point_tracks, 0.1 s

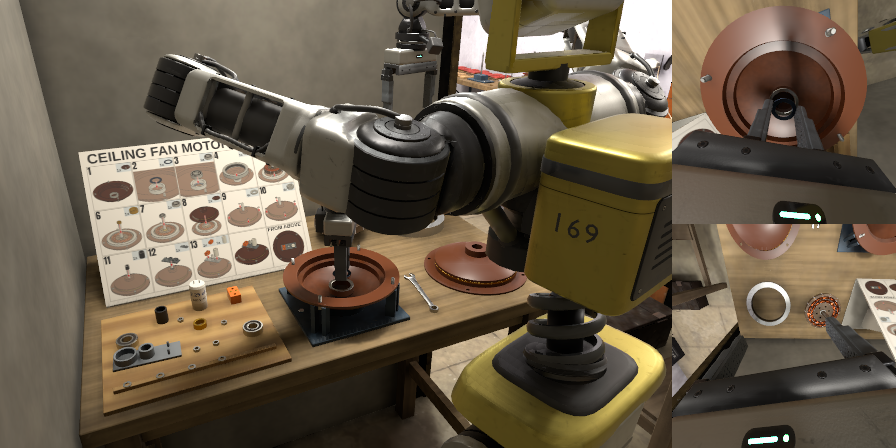R 157 -256 1085, 1 90 43, -80 26 -54, 110. L 12 81 912, 1 90 43, -14 42 -90, 32. Base. Camera 542, -1 -91 -42
0: (410.5, 47.3, 1.034)
1: (427.9, 101.5, 1.120)
2: (385.1, 109.6, 1.050)
10: (340.8, 206.9, 0.861)
11: (339.6, 274.3, 0.889)
12: (343.1, 260.1, 0.935)
base: (0.000, 0.000, 0.000)

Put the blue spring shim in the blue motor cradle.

10: (340.3, 210.7, 0.863)
11: (339.1, 277.6, 0.892)
12: (342.6, 263.6, 0.937)
